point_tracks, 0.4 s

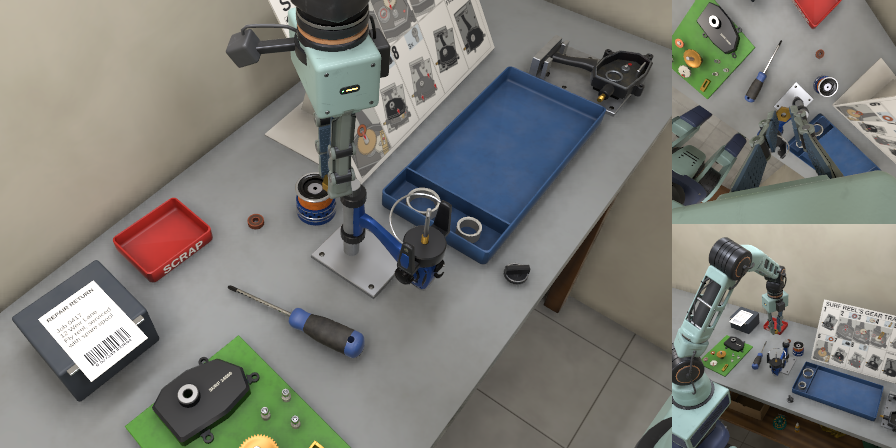R -1 -59 726, 1 62 78, -31 -74 59, 22. Base. Camera 746, -2 -62 -78
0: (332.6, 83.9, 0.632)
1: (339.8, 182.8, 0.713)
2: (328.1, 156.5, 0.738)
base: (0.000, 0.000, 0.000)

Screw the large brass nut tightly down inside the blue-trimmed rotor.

0: (425.4, 91.7, 0.613)
1: (420.0, 184.6, 0.702)
2: (408.5, 173.2, 0.712)
